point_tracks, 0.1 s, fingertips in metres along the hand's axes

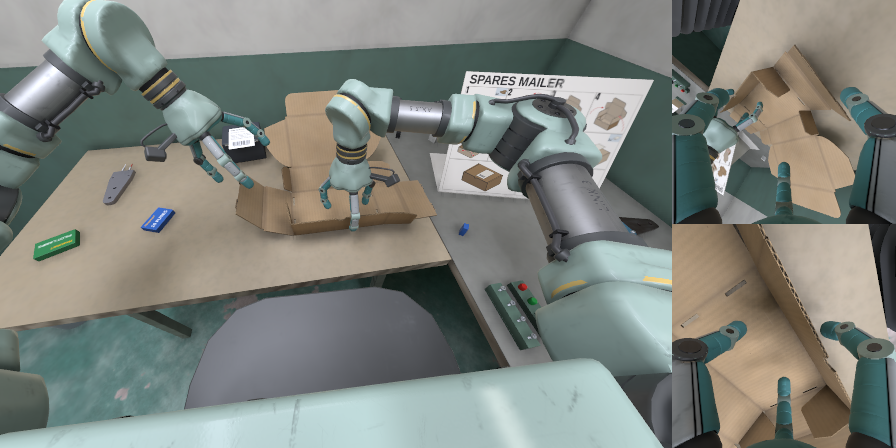R 32 -35 571, 1 66 75, -78 47 -41, 93, tips 0 -55 147, 47 27 146, -47 27 146. L -194 -121 478, 46 55 70, -88 23 41, 134, tips 0 76 146, 64 -37 146, -64 -37 147. Base. Head -6 52. Camera 482, 0 -61 -79
0: (349.6, 168.0, 0.481)
1: (364.4, 198.9, 0.594)
2: (329.7, 219.3, 0.549)
3 thumb: (0.000, -0.055, 0.147)
4 index: (0.047, 0.027, 0.146)
5 middle: (-0.047, 0.027, 0.146)
10: (189.1, 113.9, 0.395)
11: (216.5, 176.2, 0.510)
12: (270.0, 151.3, 0.447)
13 thumb: (0.000, 0.076, 0.146)
14 index: (0.064, -0.037, 0.146)
15 middle: (-0.064, -0.037, 0.147)
base: (0.000, 0.000, 0.000)
head: (-0.106, 0.906)

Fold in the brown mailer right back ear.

0: (355.4, 146.6, 0.447)
1: (371.5, 183.3, 0.561)
2: (331.9, 205.3, 0.511)
3 thumb: (0.000, -0.061, 0.147)
4 index: (0.053, 0.030, 0.146)
5 middle: (-0.053, 0.031, 0.146)
10: (213.8, 118.3, 0.400)
11: (225.6, 177.1, 0.513)
12: (284.7, 166.4, 0.459)
13 thumb: (0.000, 0.075, 0.147)
